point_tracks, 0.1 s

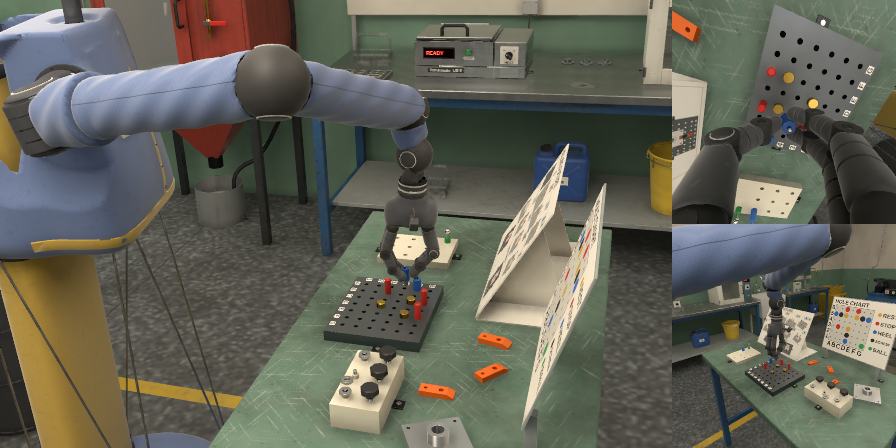R 155 98 1771, -1 91 42, -100 -4 5, 5, tips 0 -13 176, 15 13 178, -15 14 178. Base. Camera 945, -6 -91 -42
0: (409.6, 217.7, 1.720)
1: (412.5, 268.4, 1.770)
2: (401.0, 267.9, 1.771)
3: (0.000, -0.013, 0.176)
4: (0.015, 0.013, 0.178)
5: (-0.015, 0.014, 0.178)
base: (0.000, 0.000, 0.000)

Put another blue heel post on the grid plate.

0: (406.0, 228.4, 1.675)
1: (407.7, 280.1, 1.725)
2: (398.2, 279.6, 1.726)
3: (0.000, -0.007, 0.173)
4: (0.015, 0.010, 0.177)
5: (-0.015, 0.009, 0.176)
